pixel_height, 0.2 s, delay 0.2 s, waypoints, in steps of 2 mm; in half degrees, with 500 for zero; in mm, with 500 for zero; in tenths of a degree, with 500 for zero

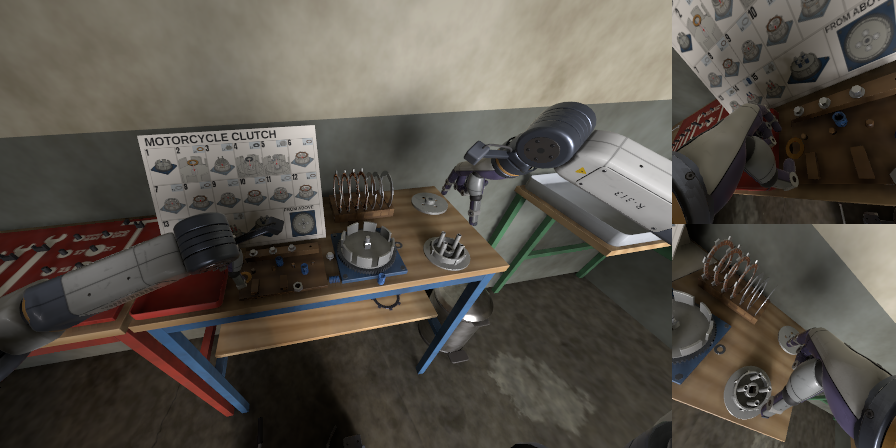R 284 320 441, 0 100 0, -18 0 98, 72, tips 15 -12 123, 15 105 124, 6 43 74, -10 40 67, -22 39 60. L -222 433 333, 0 100 0, 50 0 -86, 30, tips 16 -15 109, 16 -77 108, 6 -44 75, -10 -40 66, -22 -39 60. Base. Camera 1308, 0 65 76, 100 0 0

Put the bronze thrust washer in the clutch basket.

R457203494500500500501t500500500i500500500m500500500r500500500l500500500 L239272435500500500498t500498500i499500500m500500499r500500500l500500500 B499500500
